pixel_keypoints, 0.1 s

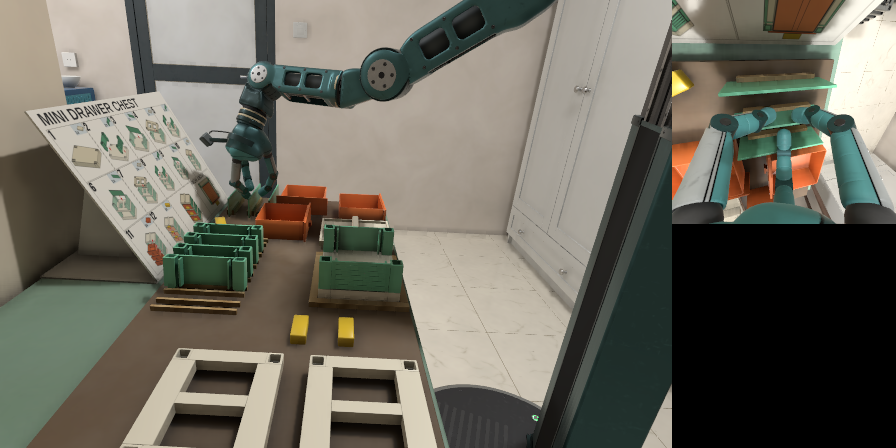R -194 -81 924, -5 81 59, 52 -48 70, 23, tips 0 -20 152, 17 10 152, -17 10 152. Base. Camera 345, 5 -93 -38

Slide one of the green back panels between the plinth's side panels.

R412384505409461502424447507t500500500i500500500m500500499 B500500500
